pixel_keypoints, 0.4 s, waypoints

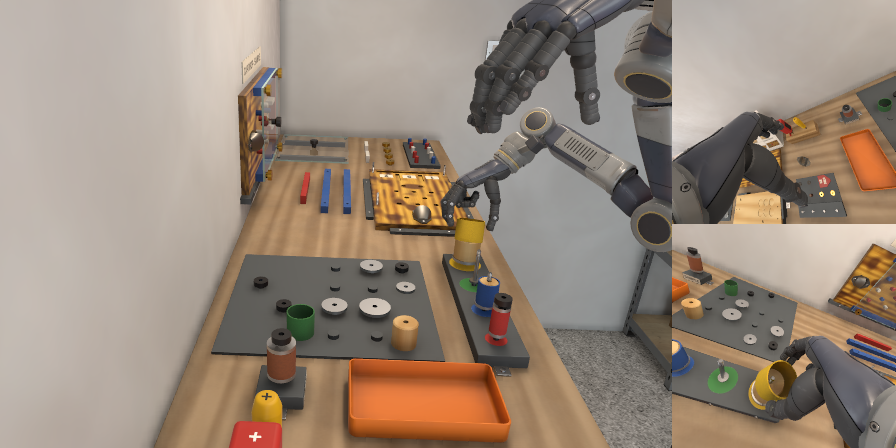R 281 -4 1168, -11 99 13, -99 -12 9, 66, tips 15 7 125, 24 88 125, 6 88 125, -10 40 66, -21 39 60. L 189 -104 529, -3 91 41, 97 -7 23, 96, tips 15 12 123, 21 -106 124, 4 -106 125, -13 -107 122, -28 -104 102. Base. Camera 574, 4 -91 -41

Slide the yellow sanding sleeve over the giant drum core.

R639412501654501500610493501t500500500i500500500m500500500l501500500 L723135500 B500500500
